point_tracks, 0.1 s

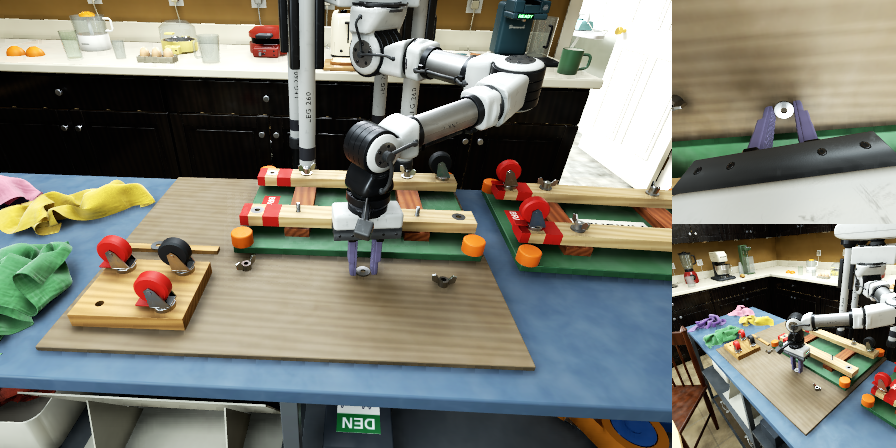R 48 76 708, -2 84 54, -100 4 -9, 27. Base. Camera 1263, 2 -84 -54
0: (366.3, 207.1, 0.643)
1: (375.2, 265.1, 0.710)
2: (349.2, 266.3, 0.706)
base: (0.000, 0.000, 0.000)

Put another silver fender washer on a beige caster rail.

0: (366.4, 207.6, 0.644)
1: (368.0, 265.8, 0.709)
2: (356.5, 266.4, 0.707)
